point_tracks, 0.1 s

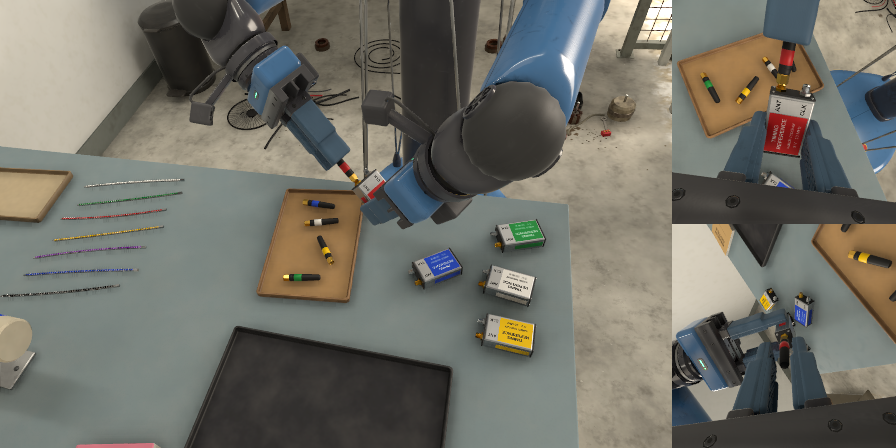R -4 -84 570, 65 76 8, -25 12 96, 18. L 59 -27 576, -35 20 92, 68 -62 39, 34. Camera 542, -12 -63 -77
0: (264.7, 73.4, 0.561)
1: (335.2, 148.2, 0.552)
2: (327.5, 156.4, 0.588)
10: (438.8, 170.8, 0.466)
11: (398.4, 187.3, 0.587)
12: (369.7, 214.3, 0.566)

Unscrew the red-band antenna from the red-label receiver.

0: (264.4, 73.8, 0.561)
1: (329.4, 153.6, 0.552)
2: (332.9, 152.0, 0.589)
10: (439.0, 170.8, 0.466)
11: (389.6, 195.6, 0.580)
12: (378.9, 205.6, 0.572)
